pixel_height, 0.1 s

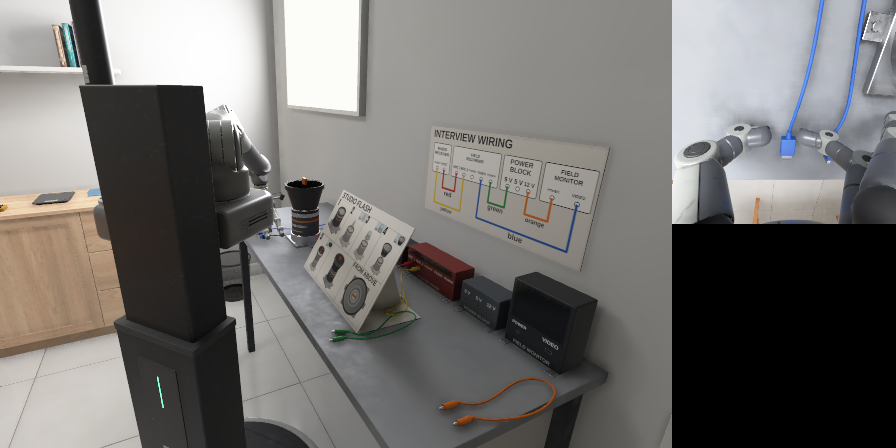R -302 572 1542, 6 100 -6, 47 -8 -88, 30, tips 0 -28 158, 30 125 157, 0 26 160, -30 125 157. Base. Camera 579, 0 33 94, 100 -1 0

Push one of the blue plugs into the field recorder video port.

R265230007500500500498t500502500i500500500m500498500r500500500
